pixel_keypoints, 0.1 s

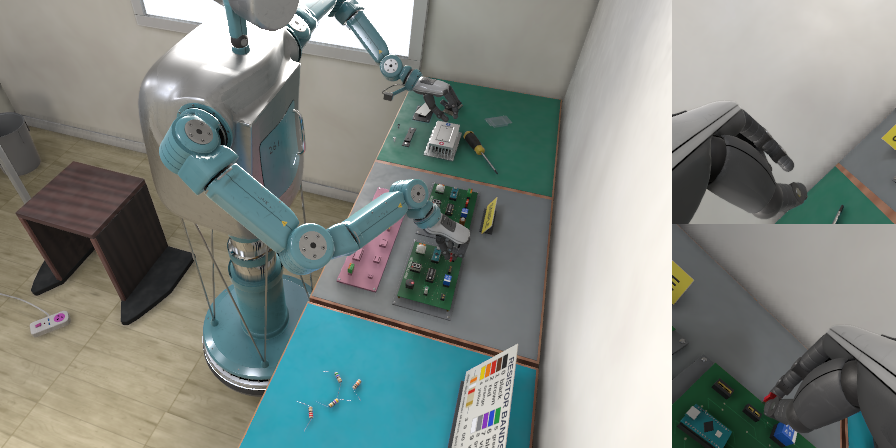R 285 79 1269, 10 71 70, 94 16 -29, 0, tips 15 39 124, 17 52 126, 7 45 63. L 333 -315 1506, 53 77 36, -69 14 71, 7, tips 15 -31 124, 15 -63 125, 6 -44 74. Base. Camera 1020, 0 -70 -72

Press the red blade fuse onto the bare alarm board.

R617503509609553509618556508t501512496i502488495m500500500 L593285500607341502617335498t500499500i500500500m500500500 B500500500
